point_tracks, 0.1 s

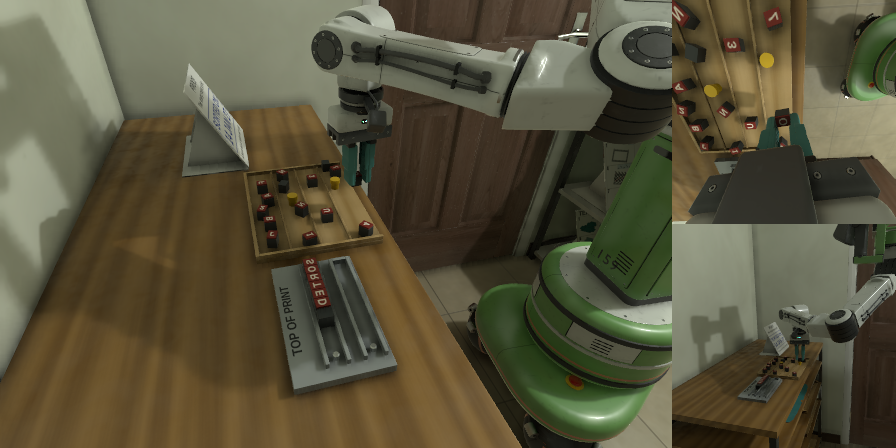R 38 -87 687, 0 81 59, 92 -22 31, 19. Base. Camera 412, 0 -81 -59
0: (359.3, 106.9, 0.616)
1: (346.4, 175.8, 0.681)
2: (366.4, 171.8, 0.693)
base: (0.000, 0.000, 0.000)

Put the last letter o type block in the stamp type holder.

0: (358.8, 107.3, 0.594)
1: (350.0, 177.6, 0.662)
2: (360.7, 175.6, 0.668)
